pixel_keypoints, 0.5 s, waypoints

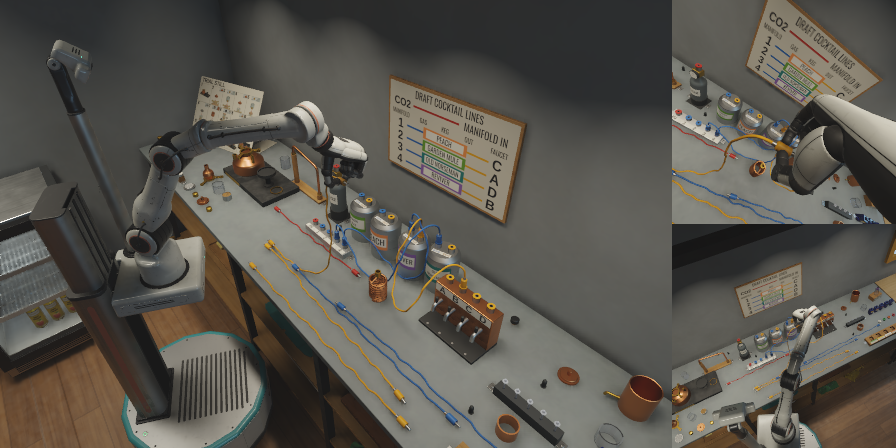R 20 -121 1372, 3 77 64, 80 -40 45, 3, tips 25 49 155, 26 82 156, 9 64 88, -14 61 79, -31 60 72. Base. Camera 2029, -6 -79 -61

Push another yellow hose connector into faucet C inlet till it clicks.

R500382511500435513503433510t500509496i502489493m500500500r500500500l501500500 B508479500
